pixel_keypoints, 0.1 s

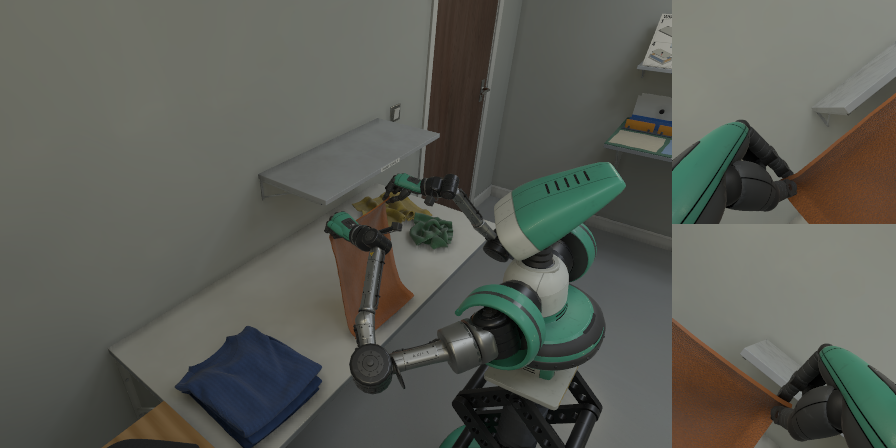R 172 -86 1613, -54 51 67, -70 -72 -3, 0, tips 14 39 124, 17 51 126, 7 45 63, -10 43 56, -22 42 51. L -2 28 1437, -37 39 84, 48 86 -18, 0, tips 14 -40 125, 16 -53 126, 6 -45 63, -10 -43 56, -22 -41 51. Base. Camera 1170, -2 -85 -53

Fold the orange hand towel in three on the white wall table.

R577419483555453484551447484t504523490i505476489m500500501r500500500l501500500 L518477481505508482500495483t505470487i506528486m500500500r500500500l500500500 B500500500
